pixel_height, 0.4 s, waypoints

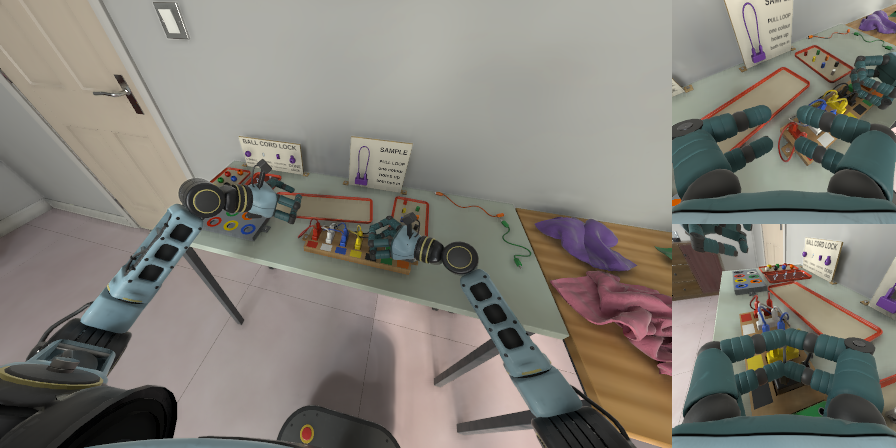R 86 439 402, -79 24 56, 58 0 82, 0, tips 19 -3 109, 19 6 110, -19 6 108, -19 -5 108. L -98 369 454, 71 46 53, 60 0 -80, 21, tips 19 19 109, 19 -19 109, -19 -19 109, -19 19 109. Base. Camera 513, 0 71 71, 100 0 0

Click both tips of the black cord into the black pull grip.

R367231077500500501513t500489500i500508498m500510501r500490501 L326208141512521479499t500500500i500500500m500500500r500500500 B500500500
